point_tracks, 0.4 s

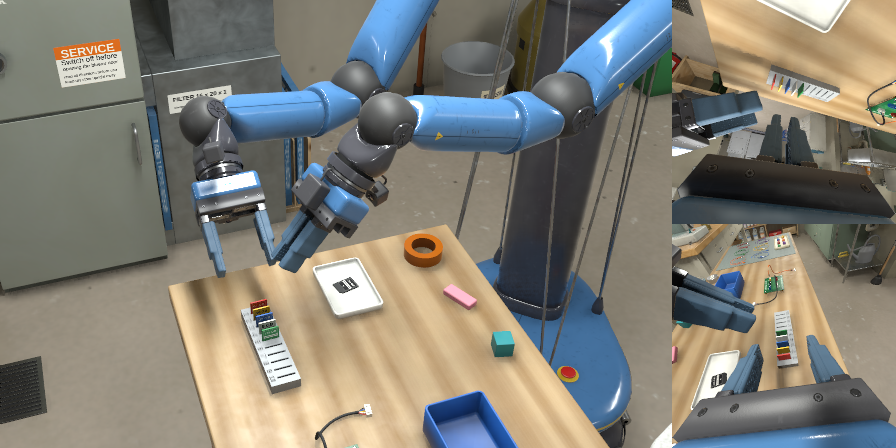R -125 51 1163, 30 90 -32, -94 21 -28, 62. L -64 45 1122, -58 79 19, 51 54 -67, 12. Camera 1707, 1 -78 -62
0: (222.3, 183.0, 1.201)
1: (273.0, 253.1, 1.174)
2: (215.7, 266.5, 1.151)
10: (339.5, 184.9, 1.099)
11: (292.6, 263.4, 1.111)
12: (281.3, 249.9, 1.132)

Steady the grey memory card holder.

0: (223.6, 197.6, 1.217)
1: (273.6, 267.0, 1.191)
2: (217.2, 280.5, 1.167)
10: (339.5, 200.6, 1.115)
11: (293.0, 277.7, 1.127)
12: (281.9, 264.2, 1.148)
